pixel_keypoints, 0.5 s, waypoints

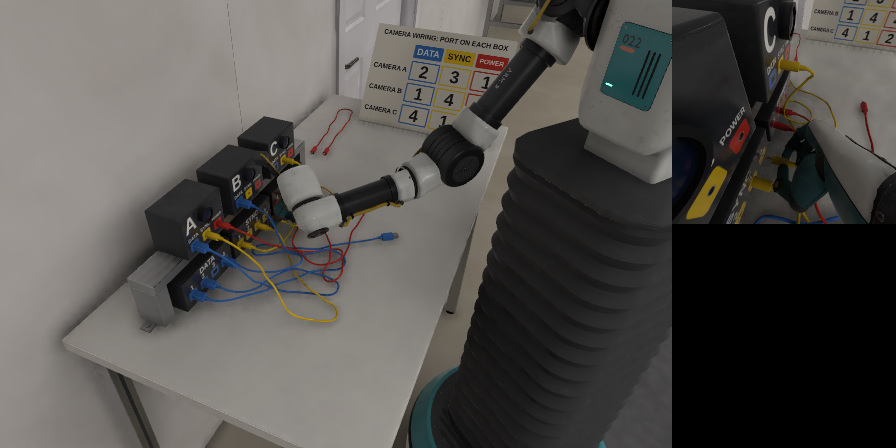R -134 -2 1138, -52 61 59, 45 -40 80, 1, tips 17 35 106, 19 57 108, 6 45 62, -10 43 56, -22 42 50. Base. Camera 722, 1 -79 -62

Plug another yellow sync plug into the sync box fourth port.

R463445502438498504441494499t501505498i501495497m500500500r500499500l500500500 B500500500
